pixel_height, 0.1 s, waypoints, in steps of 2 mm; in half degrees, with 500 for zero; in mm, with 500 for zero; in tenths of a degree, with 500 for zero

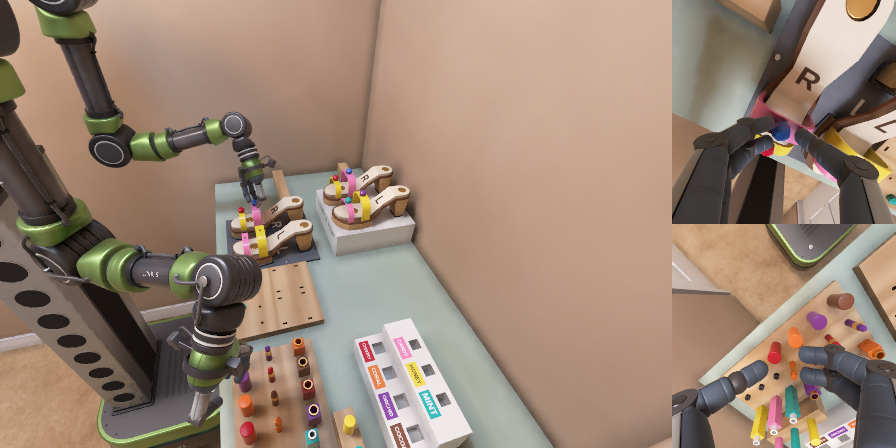R -163 591 236, 0 100 0, 32 0 95, 28, tips 0 -24 129, 12 22 130, -12 22 131. L -232 614 834, -5 100 2, 64 4 -76, 22, tips 0 20 144, 12 -19 146, -12 -19 147. Base. Camera 1539, 3 64 77, 100 -5 0

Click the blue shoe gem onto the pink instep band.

R225390474500500500501t500500500i500500500m500500500 L254197466499500497501t500499500i500499500m500500500 B501500500
